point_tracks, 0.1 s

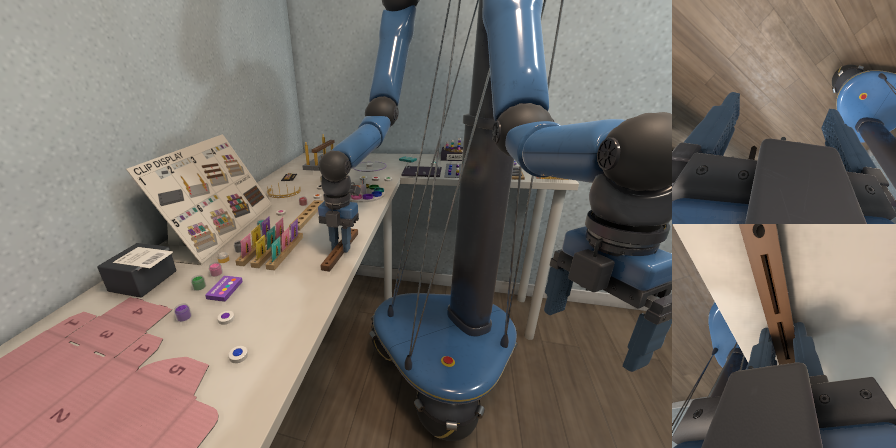R 13 60 947, 8 90 42, -92 -10 38, 23. L 322 131 436, 7 90 43, -34 -38 86, 94. Base. Camera 473, -7 -90 -43
0: (336.7, 204.0, 0.896)
1: (347.4, 245.9, 0.939)
2: (332.7, 243.9, 0.955)
10: (617.9, 243.4, 0.385)
11: (551.9, 301.2, 0.485)
12: (641.5, 360.0, 0.387)
base: (0.000, 0.000, 0.000)

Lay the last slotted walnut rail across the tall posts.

0: (336.3, 198.4, 0.890)
1: (345.1, 240.6, 0.934)
2: (334.0, 239.1, 0.946)
10: (618.0, 243.3, 0.385)
11: (551.9, 301.1, 0.485)
12: (641.5, 359.8, 0.387)
